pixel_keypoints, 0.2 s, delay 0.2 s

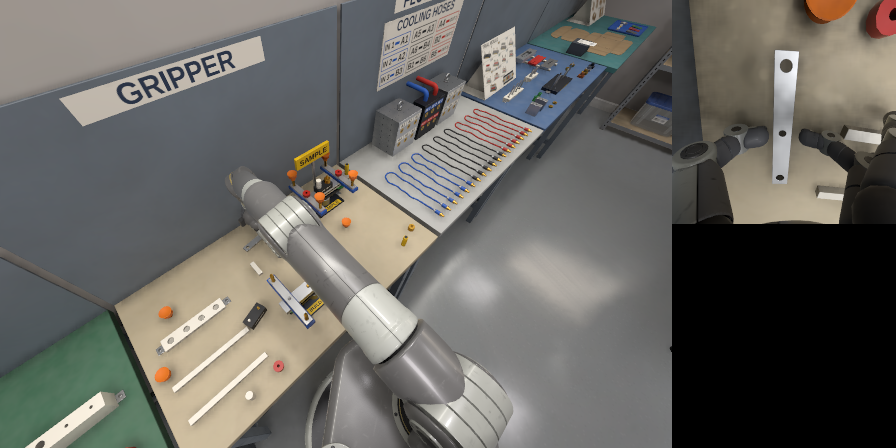R -284 41 1051, 2 61 80, 78 49 -39, 36, tips 0 -31 158, 30 124 157, 0 29 160, -30 125 157. Base. Camera 1725, 0 -59 -80

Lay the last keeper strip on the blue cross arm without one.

R420486503424511500431519505t500504500i500499501m500495500r500500500 B500500500
